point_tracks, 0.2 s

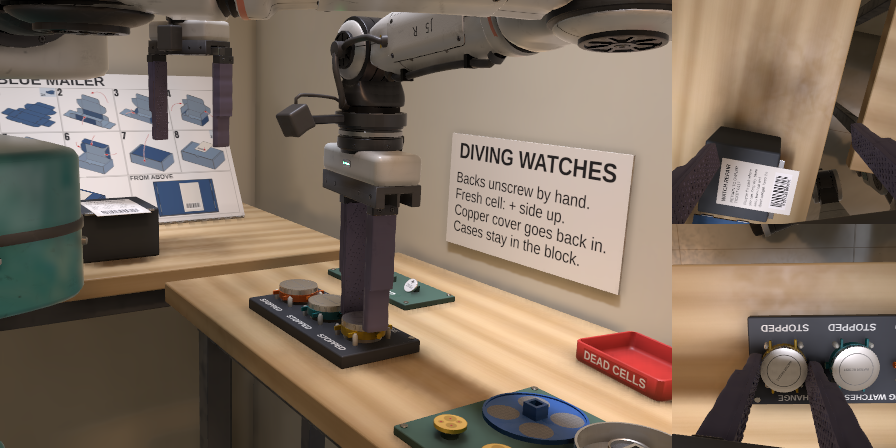R 28 89 738, -3 98 20, -39 -20 90, 44. L -221 -134 1088, -3 98 20, 78 15 -61, 128. Base. Camera 277, 3 -98 -20
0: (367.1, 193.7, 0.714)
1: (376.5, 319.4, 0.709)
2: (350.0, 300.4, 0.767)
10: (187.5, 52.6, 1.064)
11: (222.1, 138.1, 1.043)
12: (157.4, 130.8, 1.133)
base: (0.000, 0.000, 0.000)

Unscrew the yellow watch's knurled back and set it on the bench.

0: (367.0, 193.7, 0.714)
1: (383.9, 315.7, 0.721)
2: (342.3, 303.7, 0.755)
10: (187.5, 53.0, 1.064)
11: (222.1, 138.5, 1.043)
12: (157.4, 131.1, 1.133)
